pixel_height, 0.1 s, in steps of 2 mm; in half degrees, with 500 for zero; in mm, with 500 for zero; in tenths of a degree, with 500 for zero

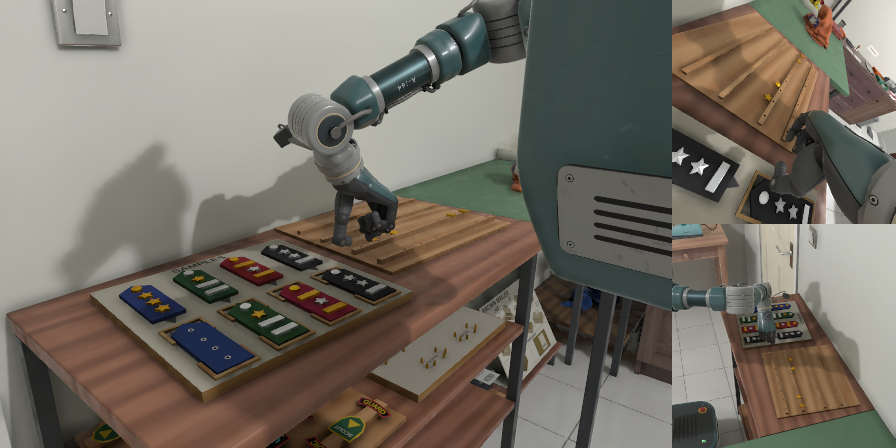R 35 278 758, -4 100 -5, 72 6 69, 20, tips 17 23 106, 17 72 107, 6 43 74, -10 40 66, -21 39 59. Base. Camera 1175, 0 30 95, 100 1 0

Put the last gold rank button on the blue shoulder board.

R372235448502500498501t500500500i500500500m500500500r500500499l500500500 B500500500
